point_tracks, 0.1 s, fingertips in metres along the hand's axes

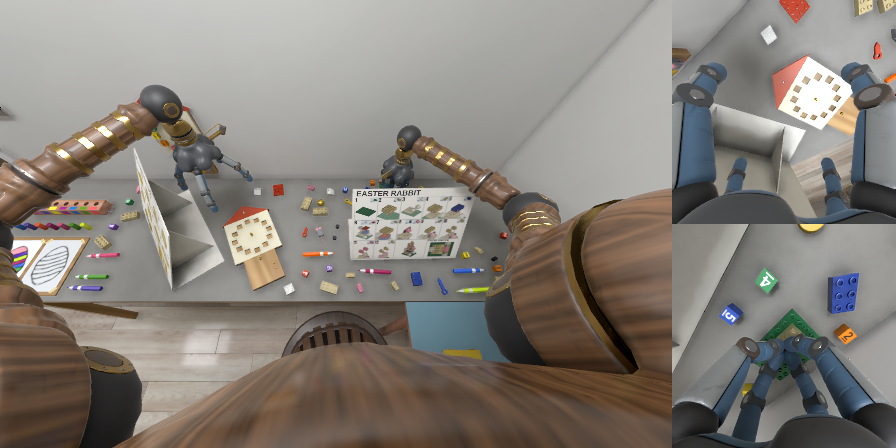R 255 -159 1022, 1 49 87, 7 -87 49, 3, tips 0 -12 179, 15 -1 180, 2 11 178, -11 -1 178. L -416 -147 783, 0 49 87, 98 -15 9, 195, tips 0 110 179, 110 0 179, 0 -110 179, -110 0 179. Base. Camera 857, 0 -49 -87
0: (397.1, 169.7, 0.917)
1: (391.1, 190.0, 1.016)
2: (390.8, 186.0, 1.028)
3 thumb: (0.000, -0.012, 0.179)
4 index: (0.015, -0.001, 0.180)
5 middle: (0.002, 0.011, 0.178)
6 ring: (-0.011, -0.001, 0.178)
10: (197.3, 154.9, 0.679)
11: (247.1, 176.8, 0.793)
12: (183.5, 185.2, 0.774)
13 thumb: (0.000, 0.110, 0.179)
14 index: (0.110, 0.000, 0.179)
15 middle: (0.000, -0.110, 0.179)
16 ring: (-0.110, 0.000, 0.179)
base: (0.000, 0.000, 0.000)

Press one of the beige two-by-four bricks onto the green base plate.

0: (395.5, 173.2, 0.934)
1: (389.6, 193.1, 1.033)
2: (389.3, 189.0, 1.045)
4 index: (0.012, 0.000, 0.179)
5 middle: (0.000, 0.012, 0.179)
6 ring: (-0.011, 0.000, 0.179)
10: (197.6, 154.6, 0.680)
11: (247.2, 176.6, 0.794)
12: (183.6, 185.0, 0.775)
base: (0.000, 0.000, 0.001)
